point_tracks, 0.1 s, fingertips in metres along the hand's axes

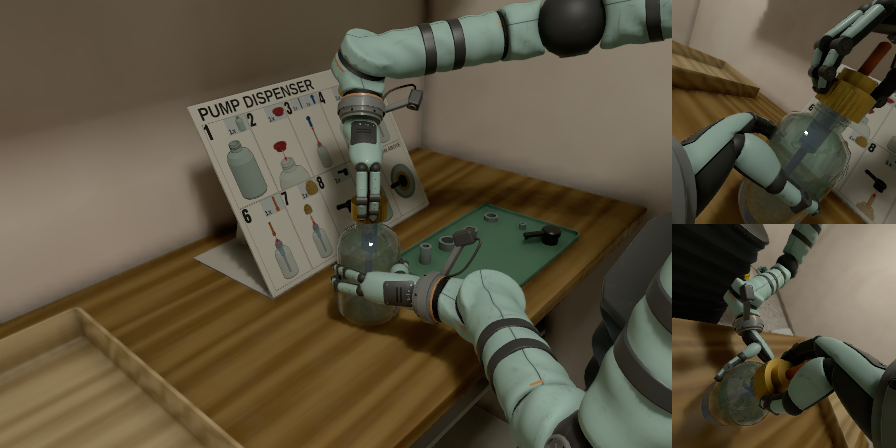R 44 -26 800, 0 89 45, -7 45 -89, 42, tips 14 11 104, 20 66 105, 5 65 105. L 44 64 834, -24 -21 95, 97 -13 21, 81, tips 13 14 101, 18 -82 106, 4 -81 106. Base. Camera 513, -2 -89 -45
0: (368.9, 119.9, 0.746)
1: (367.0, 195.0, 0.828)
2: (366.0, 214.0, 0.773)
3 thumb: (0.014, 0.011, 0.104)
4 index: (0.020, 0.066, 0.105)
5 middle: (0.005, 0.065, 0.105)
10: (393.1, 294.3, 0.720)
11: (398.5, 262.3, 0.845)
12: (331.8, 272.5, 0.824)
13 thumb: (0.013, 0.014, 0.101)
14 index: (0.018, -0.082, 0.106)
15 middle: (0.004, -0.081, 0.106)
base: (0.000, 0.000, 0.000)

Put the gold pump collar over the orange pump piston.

0: (369.1, 120.6, 0.747)
1: (367.3, 195.4, 0.829)
2: (366.3, 214.6, 0.774)
3 thumb: (0.014, 0.010, 0.104)
4 index: (0.020, 0.067, 0.105)
5 middle: (0.005, 0.066, 0.105)
10: (392.7, 294.2, 0.720)
11: (394.3, 263.0, 0.843)
12: (335.8, 272.0, 0.825)
13 thumb: (0.012, 0.002, 0.104)
14 index: (0.017, -0.061, 0.108)
15 middle: (0.004, -0.070, 0.106)
